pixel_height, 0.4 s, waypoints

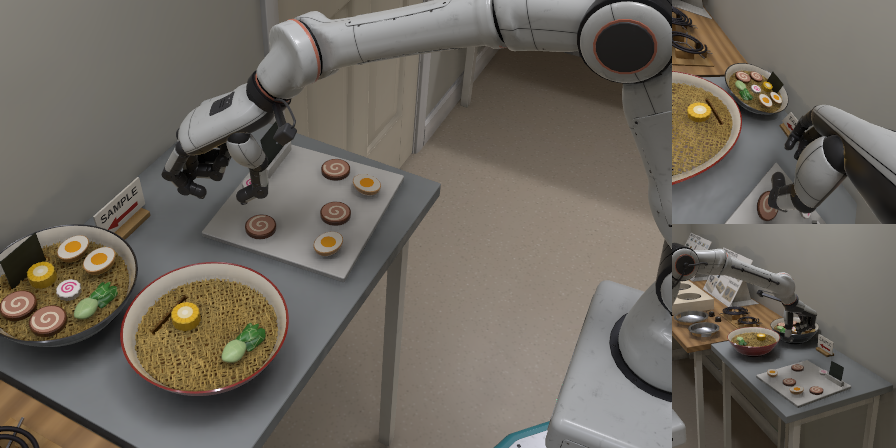R -183 834 918, -1 100 1, -100 -1 8, 26, tips 23 32 161, 24 97 156, 9 62 105, -14 57 93, -30 55 84. Camera 955, -1 70 72, 100 1 0

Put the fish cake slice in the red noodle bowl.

R243154106500474500499t501502494i500502501m500499500r500500501l500500501
